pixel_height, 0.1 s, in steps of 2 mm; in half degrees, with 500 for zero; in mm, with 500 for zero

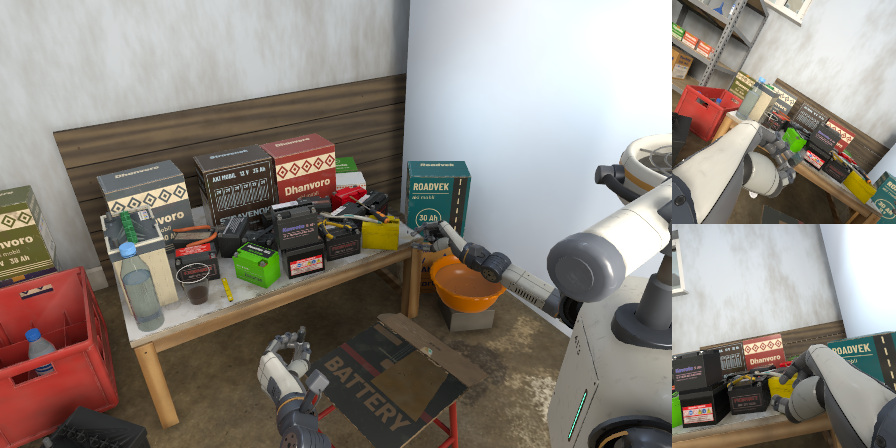R 198 663 1033, -90 35 28, 2 -60 80, 8, tips 15 31 124, 16 63 125, 7 43 74, -10 40 66, -21 39 60. L -92 628 617, 32 24 92, 90 23 -37, 10, tips 15 -35 124, 24 -60 125, 6 -59 125, -10 -42 56, -22 -41 51. Camera 1107, -2 51 86, 100 3 0

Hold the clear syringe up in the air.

R419232221485511500501t500500500i500500500m500500500l500500500 L293343241503490498490t502477491i498511496m500513494r500500501l501501501
